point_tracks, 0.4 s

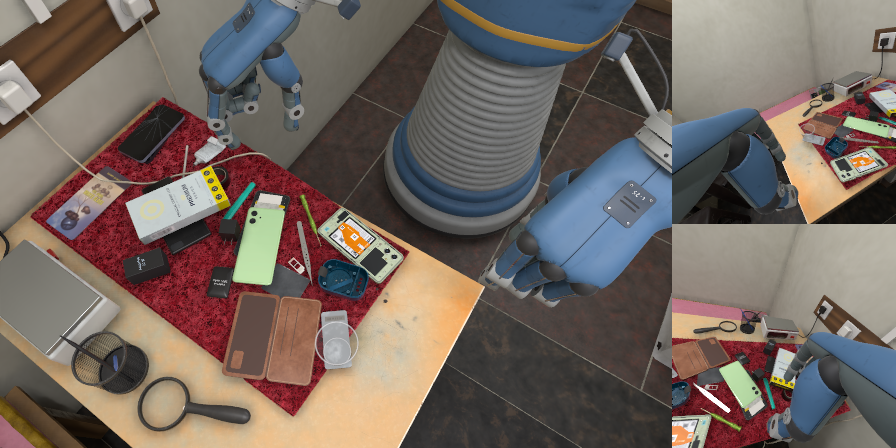R -132 -167 787, 7 58 81, -93 33 -15, 51, tips 27 22 198, 26 127 200, 11 70 120, -18 65 107. L 240 42 629, -17 34 93, 64 -68 36, 33, tips 26 -34 198, 27 -116 200, 10 -70 120, -19 -65 107. Camera 1561, -1 -48 -88
0: (243.3, 68.3, 0.690)
1: (279.0, 121.6, 0.792)
2: (240.1, 133.6, 0.781)
3: (0.027, 0.022, 0.198)
4: (0.026, 0.127, 0.200)
5: (0.011, 0.070, 0.120)
6: (-0.018, 0.065, 0.107)
10: (561.2, 224.4, 0.518)
11: (516.3, 240.0, 0.639)
12: (497.4, 266.8, 0.620)
13: (0.026, -0.034, 0.198)
14: (0.027, -0.116, 0.200)
15: (0.010, -0.070, 0.120)
16: (-0.019, -0.065, 0.107)

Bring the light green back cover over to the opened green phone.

0: (239.7, 84.6, 0.674)
1: (275.9, 140.3, 0.772)
2: (234.8, 149.1, 0.765)
4: (0.026, 0.128, 0.200)
6: (-0.019, 0.065, 0.106)
10: (562.9, 225.0, 0.518)
11: (515.4, 237.7, 0.639)
12: (495.8, 264.1, 0.620)
13: (0.027, -0.034, 0.198)
16: (-0.019, -0.064, 0.106)
